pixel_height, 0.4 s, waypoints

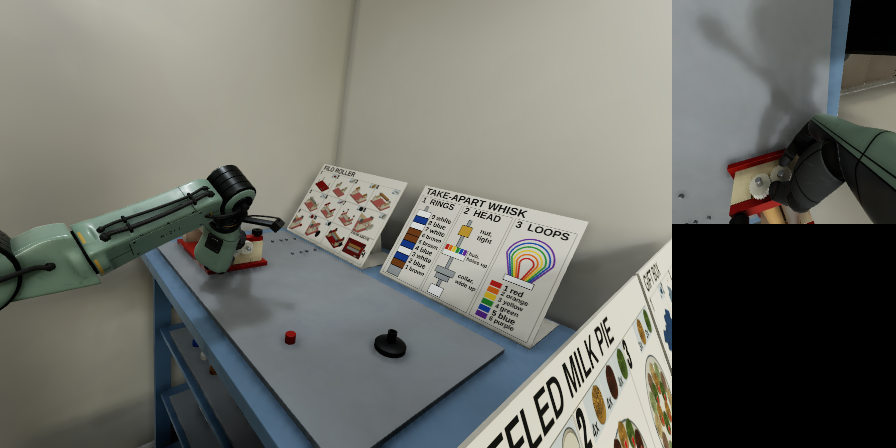R -212 297 771, -2 30 95, -41 87 -29, 14, tips 20 32 149, 21 77 150, 8 54 76, -13 51 67. Base. Camera 370, 3 25 97, 99 -13 0

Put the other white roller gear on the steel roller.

R232249073500500500486t502518495i503482495m500500500r500500500 B500500500
